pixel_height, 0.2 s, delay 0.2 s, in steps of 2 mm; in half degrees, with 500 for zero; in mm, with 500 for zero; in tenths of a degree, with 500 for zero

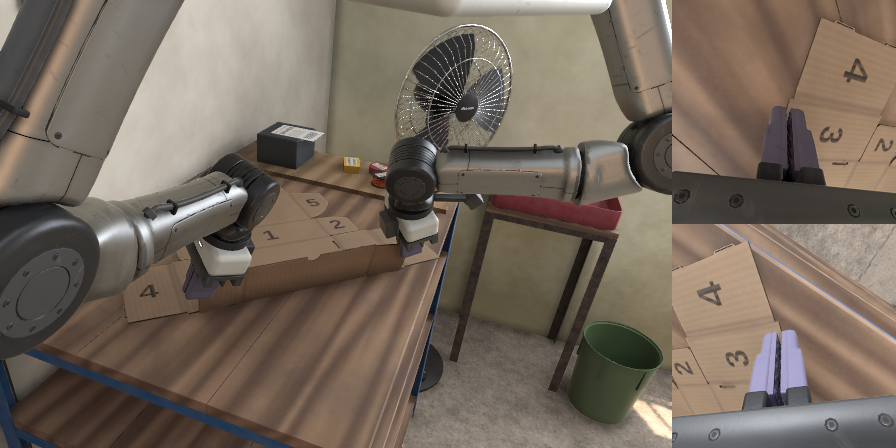R 160 427 734, 16 93 33, 34 26 -90, 2. L -160 428 580, -37 93 7, -50 -26 83, 2. Base. Camera 1329, 4 47 88, 100 -8 0

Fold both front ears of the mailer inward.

R405241452502479495498 L196280452498520504498 B500500500
